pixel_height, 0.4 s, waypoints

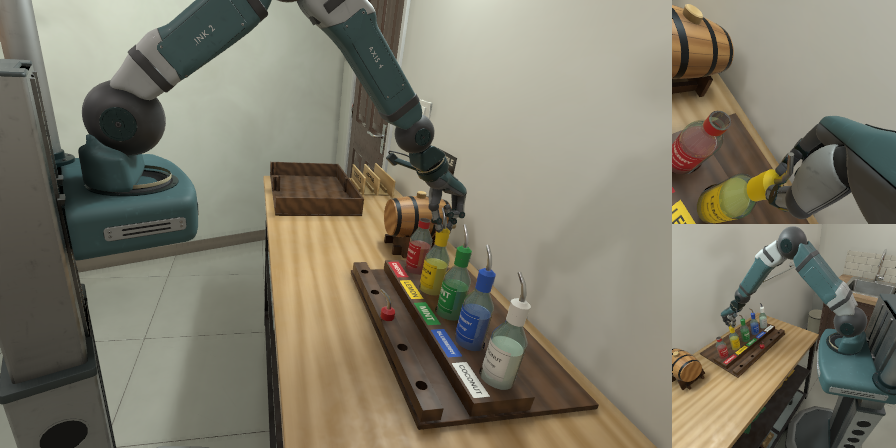R 273 330 809, 6 99 -9, 91 -2 40, 4, tips 14 34 123, 15 62 125, 6 43 73. Base. Camera 540, 3 39 92, 100 -8 0

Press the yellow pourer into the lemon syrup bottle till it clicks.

R441235185499500502496t502504500i501496499m500500496 B500500500
